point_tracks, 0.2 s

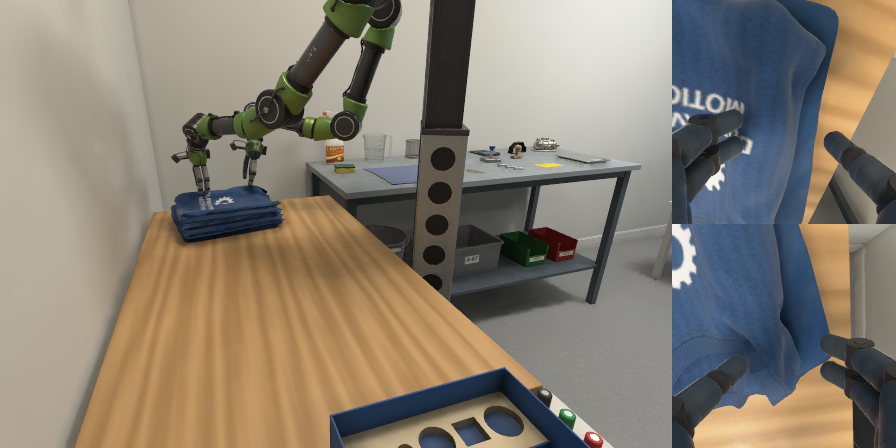R -327 -170 1451, -23 89 39, -32 -45 83, 56, tips 0 -37 145, 12 36 147, -12 36 146. L -485 -134 1380, -5 89 45, -50 -41 76, 62, tips 0 40 145, 12 -39 147, -12 -39 147. Base. Camera 1284, 0 -94 -35
0: (253.0, 147.0, 1.404)
1: (249.6, 181.4, 1.420)
2: (247.0, 174.3, 1.483)
3: (0.000, -0.037, 0.145)
4: (0.012, 0.036, 0.147)
5: (-0.012, 0.036, 0.146)
10: (196.1, 152.9, 1.326)
11: (197.1, 181.8, 1.411)
12: (202.4, 189.5, 1.348)
13: (0.000, 0.040, 0.145)
14: (0.012, -0.039, 0.147)
15: (-0.012, -0.039, 0.147)
base: (0.000, 0.000, 0.000)

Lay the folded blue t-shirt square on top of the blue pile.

0: (249.8, 152.6, 1.411)
1: (249.3, 187.1, 1.427)
2: (245.4, 180.2, 1.489)
10: (196.5, 156.4, 1.330)
11: (197.8, 185.1, 1.415)
12: (203.1, 192.8, 1.352)
14: (0.012, -0.040, 0.147)
15: (-0.012, -0.040, 0.147)
